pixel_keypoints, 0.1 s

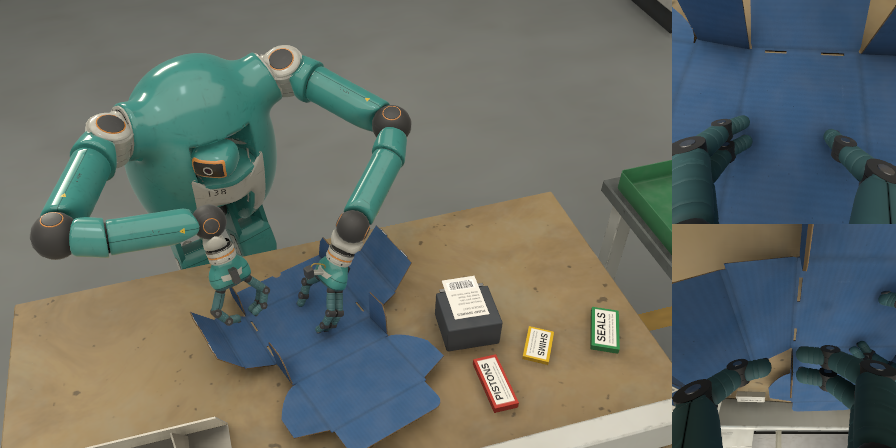R -193 203 1597, 29 89 36, 83 -42 37, 23, tips 0 -21 130, 12 20 131, -12 19 131. L -52 207 1681, -38 86 34, -54 -51 67, 80, tips 0 53 144, 12 -45 147, -12 -43 145. Base. Camera 2180, -5 -72 -69

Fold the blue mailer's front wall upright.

R377553506384629513403613514t500500500i500500500m500500500 L497573506469621505490656508t500495501i500500500m500497501
